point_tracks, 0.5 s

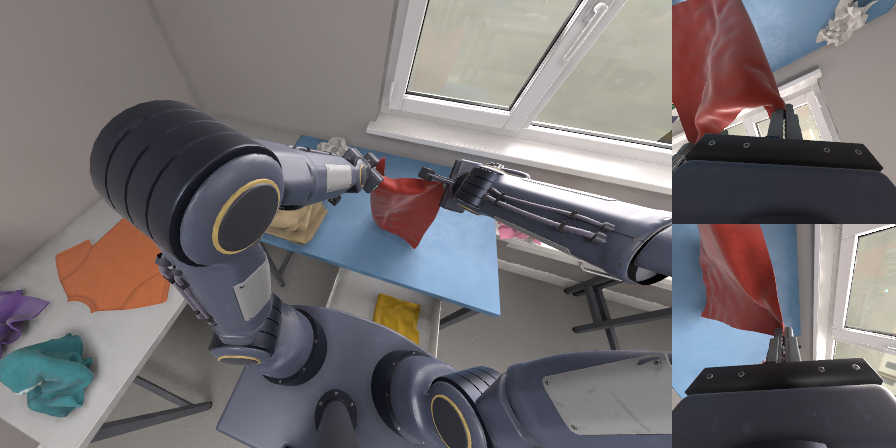R 303 -107 604, 21 -22 95, 24 -93 -27, 2. L 98 -162 644, 36 -30 88, -68 -74 3, 2. Base. Camera 1555, 0 -56 -83
0: (461.8, 186.2, 0.490)
1: (445.9, 187.4, 0.607)
2: (448.9, 179.4, 0.601)
10: (357.7, 170.3, 0.538)
11: (366.5, 163.8, 0.644)
12: (371.7, 169.3, 0.644)
base: (0.000, 0.000, 0.000)

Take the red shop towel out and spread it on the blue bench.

0: (463.0, 185.8, 0.489)
1: (447.0, 186.7, 0.606)
2: (449.7, 179.4, 0.600)
10: (358.6, 169.1, 0.535)
11: (365.9, 164.0, 0.643)
12: (371.7, 167.9, 0.641)
